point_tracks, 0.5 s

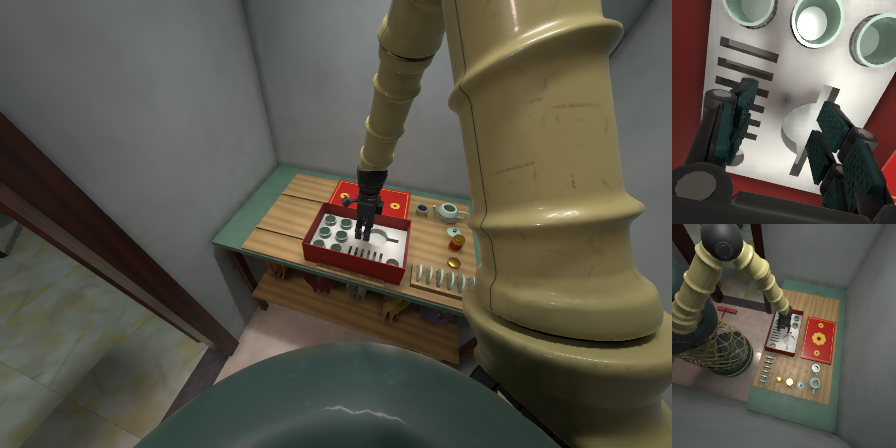R 101 19 796, 0 71 70, 30 -67 68, 57. Base. Head -14 47. Camera 733, 0 -69 -73
0: (366.9, 202.2, 0.712)
1: (361.1, 236.1, 0.770)
2: (365.8, 221.2, 0.822)
base: (0.000, 0.000, 0.000)
head: (-0.249, 0.813)

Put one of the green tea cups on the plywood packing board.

0: (342.1, 204.0, 0.755)
1: (338.3, 235.4, 0.816)
2: (344.2, 221.1, 0.867)
head: (-0.246, 0.813)
